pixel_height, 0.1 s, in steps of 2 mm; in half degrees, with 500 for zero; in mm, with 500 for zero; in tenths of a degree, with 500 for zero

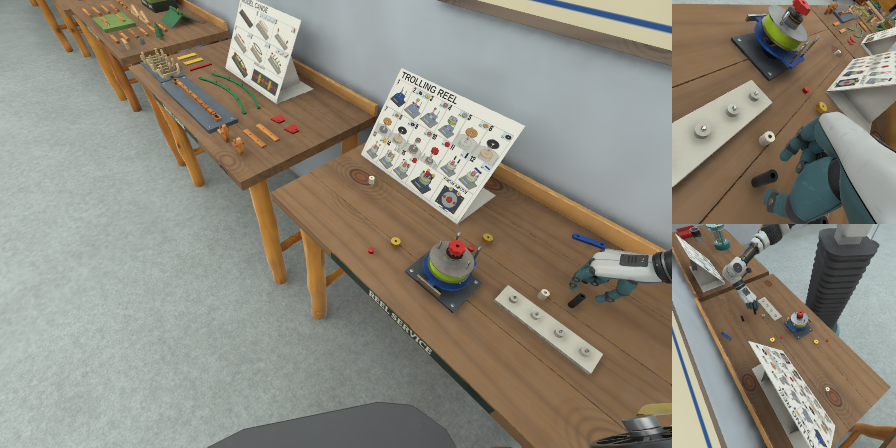R 557 639 352, 0 100 1, -82 -1 57, 21, tips 15 22 125, 15 73 126, 6 43 74, -10 40 66, -22 39 60. Base. Camera 1555, 0 76 65, 100 0 0

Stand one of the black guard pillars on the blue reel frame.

R583295449499500499496t500503500i500497499m500500500r500500500l501500500 B500500500
